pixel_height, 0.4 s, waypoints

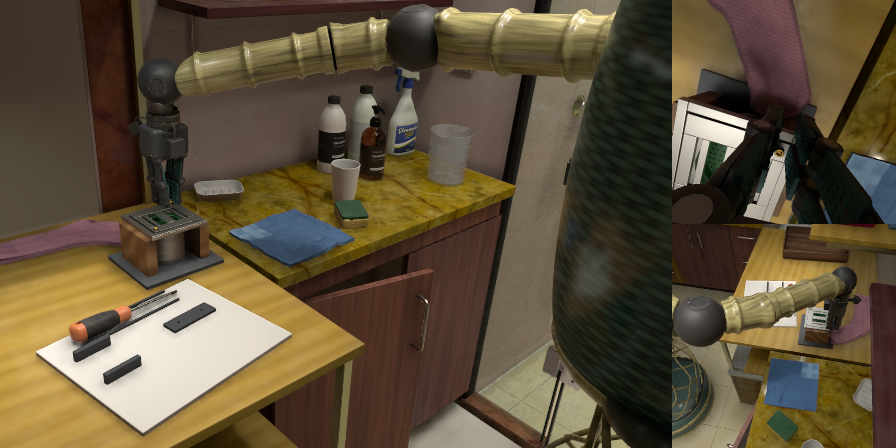R -315 515 1182, -2 100 2, 69 0 72, 15. Base. Camera 635, 3 43 90, 100 -6 0

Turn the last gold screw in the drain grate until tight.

R163194120500441499500 B500500500
